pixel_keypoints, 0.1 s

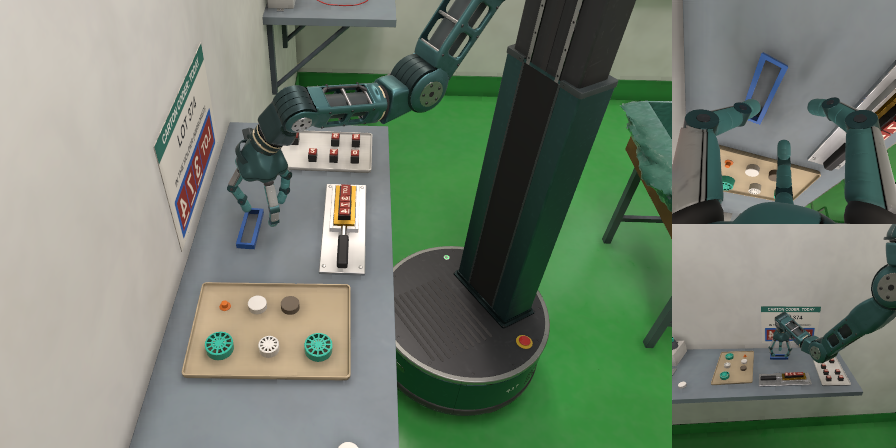R -140 -33 1173, 1 75 66, 99 9 -11, 64, tips 0 -40 152, 35 20 153, -34 20 152. Base. Camera 857, 0 -72 -70

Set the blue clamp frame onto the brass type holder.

R413411503397478504440483508t500501500i500500500m501499500 B500500500
